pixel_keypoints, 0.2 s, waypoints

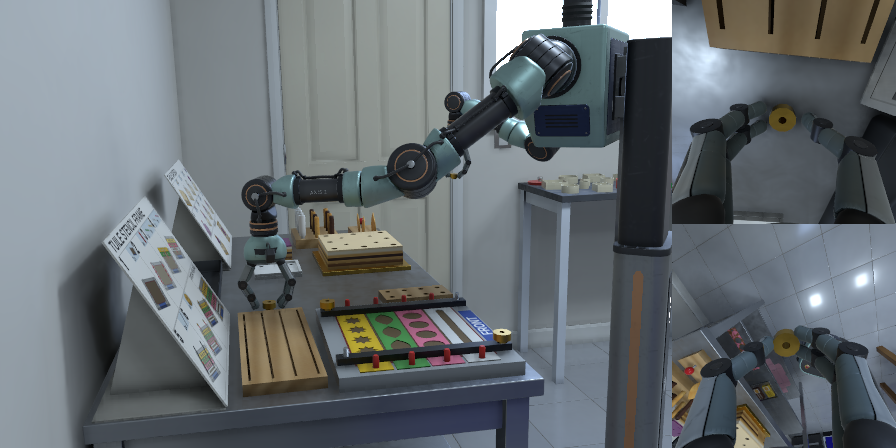R 394 -170 2161, -2 97 23, 98 6 -18, 21, tips 0 -19 145, 12 19 147, -12 19 146. L -146 166 1391, 4 98 19, -98 8 -19, 38, tips 0 28 146, 12 -27 146, -12 -27 146. Base. Camera 450, -3 -98 -20

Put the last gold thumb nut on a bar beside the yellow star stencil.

R618369500612422499620423501t500514495i500488496m500489496 L429532500422615501442611499t500494499i500504500m500504500 B500500500
